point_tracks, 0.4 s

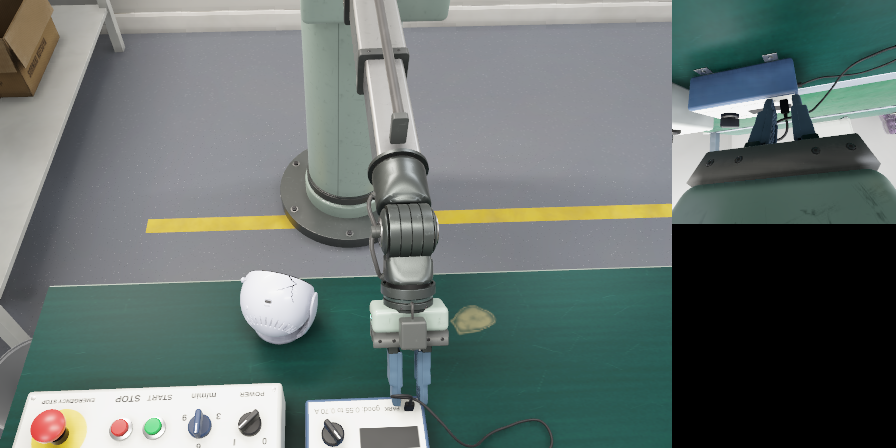R 96 223 758, 3 99 17, 100 -3 2, 24. Camera 809, 0 -62 -79
0: (407.1, 304.7, 0.738)
1: (391.3, 392.4, 0.758)
2: (424.1, 391.1, 0.759)

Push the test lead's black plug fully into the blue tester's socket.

0: (407.1, 303.4, 0.738)
1: (387.3, 391.4, 0.757)
2: (428.2, 389.8, 0.758)
